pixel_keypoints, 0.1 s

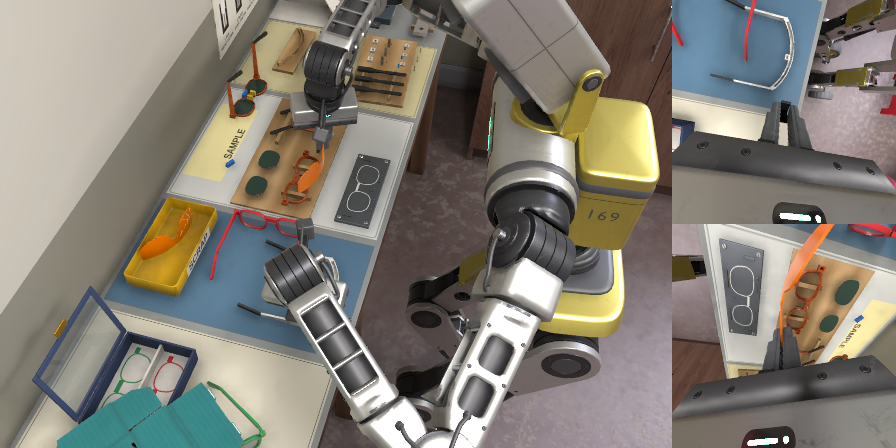R -25 -152 1308, -4 49 87, -99 12 -12, 2. L -33 127 1087, 10 31 95, 96 21 -17, 12. Base. Camera 1040, 1 -64 -77

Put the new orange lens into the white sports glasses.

R491346470493407472485409473 L467596500484625501472620499 B500500500
